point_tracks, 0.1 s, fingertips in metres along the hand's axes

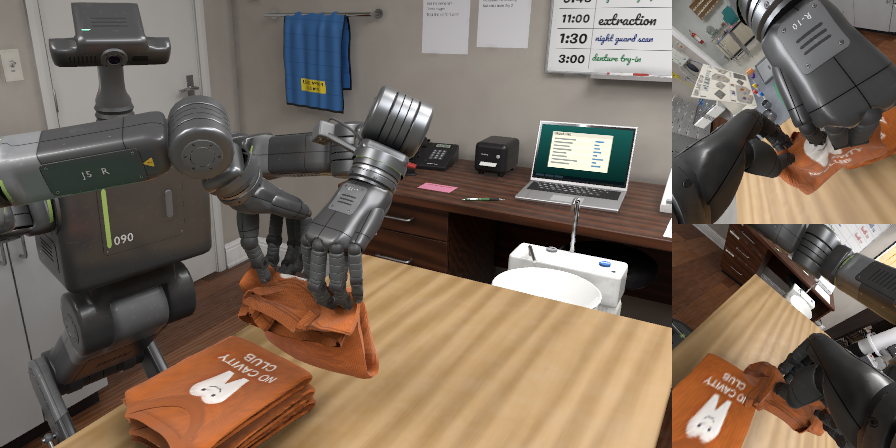R -83 58 808, 5 95 32, 63 -28 73, 3, tips 13 29 124, 21 48 125, 2 48 126, -13 47 122, -28 49 109. L -7 84 737, -2 93 37, 63 -28 73, 3, tips 16 -37 125, 22 -55 126, 5 -55 126, -13 -50 123, -28 -49 109. Base. Camera 543, -2 -94 -34
0: (264.2, 179.4, 0.770)
1: (266.1, 269.9, 0.799)
2: (278.4, 264.1, 0.816)
3 thumb: (0.013, 0.029, 0.124)
4 index: (0.021, 0.048, 0.125)
5 middle: (0.002, 0.048, 0.126)
6 ring: (-0.013, 0.047, 0.122)
7 little: (-0.028, 0.049, 0.109)
10: (330.8, 198.7, 0.692)
11: (335.3, 288.5, 0.745)
12: (323.4, 295.4, 0.729)
13 thumb: (0.016, -0.037, 0.125)
14 index: (0.022, -0.055, 0.126)
15 middle: (0.005, -0.055, 0.126)
16 ring: (-0.013, -0.050, 0.123)
17 little: (-0.028, -0.049, 0.109)
base: (0.000, 0.000, 0.000)

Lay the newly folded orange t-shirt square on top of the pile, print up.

0: (271.1, 180.6, 0.772)
1: (272.9, 270.5, 0.802)
2: (283.3, 265.6, 0.816)
3 thumb: (0.019, 0.067, 0.107)
4 index: (0.019, 0.029, 0.115)
5 middle: (0.005, 0.037, 0.120)
6 ring: (-0.012, 0.048, 0.122)
10: (338.6, 200.4, 0.694)
11: (340.9, 290.4, 0.746)
12: (330.6, 296.4, 0.731)
13 thumb: (0.020, -0.073, 0.105)
14 index: (0.019, -0.032, 0.115)
15 middle: (0.004, -0.044, 0.120)
16 ring: (-0.012, -0.048, 0.121)
base: (0.001, 0.002, 0.003)
